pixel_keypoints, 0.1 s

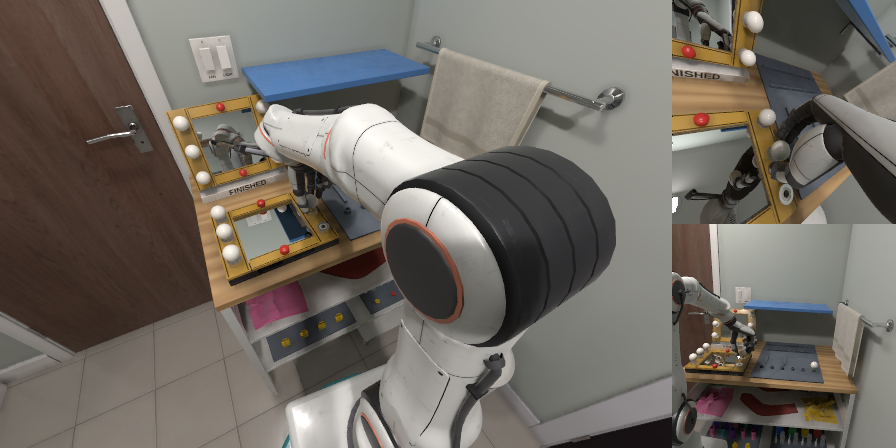R -73 -71 771, 1 72 69, 30 -66 69, 49, tips 21 31 177, 34 101 178, 9 102 178, -14 57 93, -31 56 83. Base. Head -20 45. Camera 584, 0 -71 -71

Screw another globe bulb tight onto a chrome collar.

R470405498472471502475451496t500500500i500500500m500499500r500500500l501500501 B500500500 E500500
